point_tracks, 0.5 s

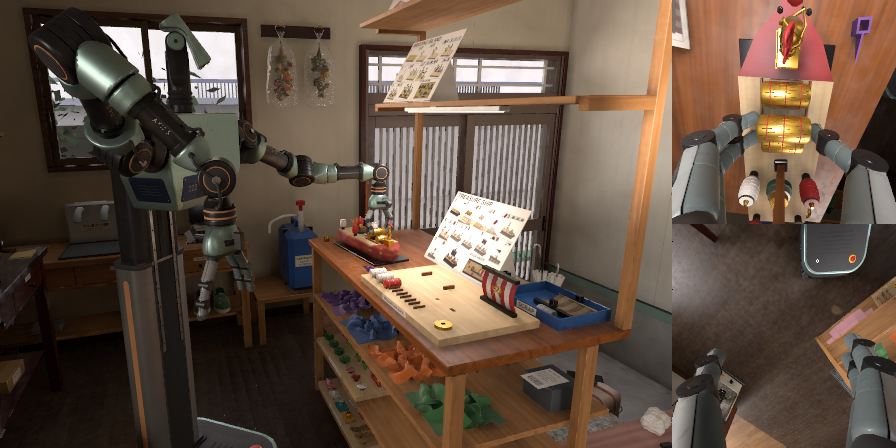R -214 142 911, 1 97 24, 36 -22 91, 126, tips 0 -75 146, 12 74 147, -12 74 147. L 173 22 1908, 1 97 23, -90 12 -43, 51, tips 0 34 145, 12 -34 147, -12 -34 147. Base. Camera 593, -1 -97 -24
0: (220.7, 236.3, 0.883)
1: (201.7, 310.7, 0.845)
2: (244.9, 283.1, 0.977)
3: (0.000, -0.075, 0.146)
4: (0.012, 0.074, 0.147)
5: (-0.012, 0.074, 0.147)
10: (377.7, 199.5, 1.881)
11: (370.0, 229.6, 1.893)
12: (384.9, 227.5, 1.923)
13: (0.000, 0.034, 0.145)
14: (0.012, -0.034, 0.147)
15: (-0.012, -0.034, 0.147)
base: (0.000, 0.000, 0.000)

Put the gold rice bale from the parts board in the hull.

0: (221.0, 236.3, 0.883)
1: (201.9, 310.6, 0.845)
2: (245.1, 283.0, 0.977)
10: (377.6, 204.9, 1.886)
11: (371.5, 234.6, 1.902)
12: (383.3, 232.8, 1.926)
13: (0.000, 0.023, 0.143)
14: (0.012, -0.026, 0.145)
15: (-0.012, -0.026, 0.145)
